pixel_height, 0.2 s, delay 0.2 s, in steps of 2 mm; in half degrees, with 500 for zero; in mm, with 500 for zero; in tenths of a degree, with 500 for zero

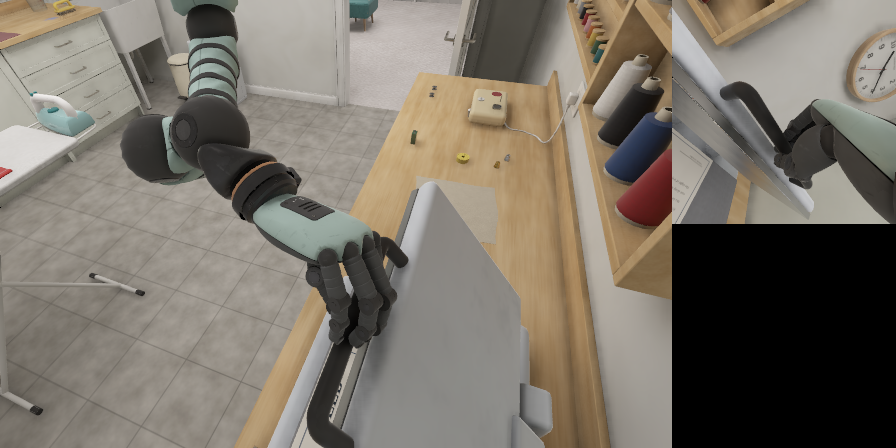R 8 305 163, 19 78 -59, 84 -44 -31, 4, tips 14 38 123, 21 53 124, 5 60 125, -12 61 121, -29 53 109. Base. Camera 1592, -3 72 69, 100 4 0

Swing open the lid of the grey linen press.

R384311658502500506496t506531484i499484493m500490495r500493497l500501501 B500500500
